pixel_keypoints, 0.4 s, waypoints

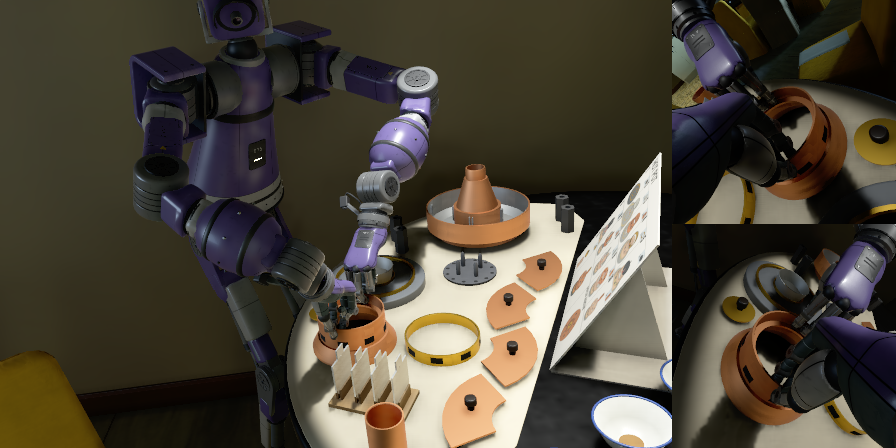R -1 199 1143, 13 91 40, 45 -41 79, 1, tips 15 39 125, 24 54 126, 6 55 126, -10 40 66. L 56 144 1246, 14 91 40, 42 -42 80, 1, tips 15 -40 125, 24 -57 126, 6 -57 126, -10 -40 66. Base. Camera 712, -14 -91 -40

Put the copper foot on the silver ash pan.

R490567497496653500500646496t504535481i495481491m498483490r500500495 L519519498527594496524600500t504468481i495520491m499520489r500500495 B500500500
